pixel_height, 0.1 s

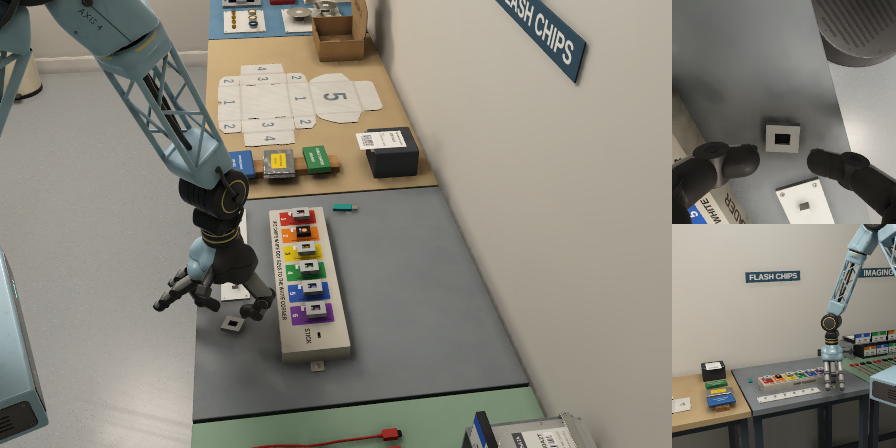R -185 857 817, 0 100 0, -97 0 26, 39, tips 0 -32 157, 30 124 157, 0 30 160, -30 125 157. Camera 899, 1 62 78, 100 -1 0

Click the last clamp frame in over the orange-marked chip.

R230313035500500500501t500500500i500500501m500500500r500500500
